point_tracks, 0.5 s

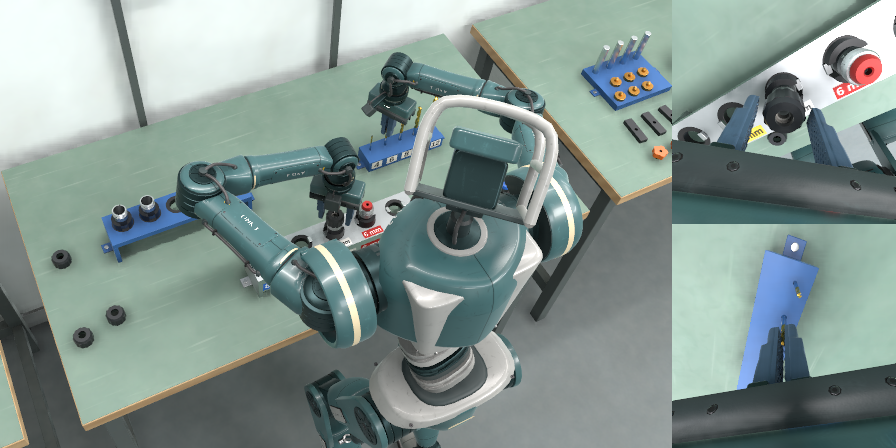R 130 -237 1890, -5 56 82, -83 -48 28, 4. L -2 -18 1675, -5 56 82, 96 26 -12, 52. Base. Camera 2307, 6 -57 -82
0: (391.9, 95.6, 1.792)
1: (390.5, 131.2, 1.887)
2: (382.3, 126.9, 1.894)
10: (337.0, 182.1, 1.576)
11: (349.5, 218.9, 1.671)
12: (318.8, 210.6, 1.679)
base: (0.000, 0.000, 0.000)

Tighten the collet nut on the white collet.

0: (391.9, 95.8, 1.793)
1: (389.8, 131.1, 1.889)
2: (383.0, 127.5, 1.894)
10: (336.9, 182.1, 1.576)
11: (345.0, 205.6, 1.691)
12: (323.2, 224.3, 1.659)
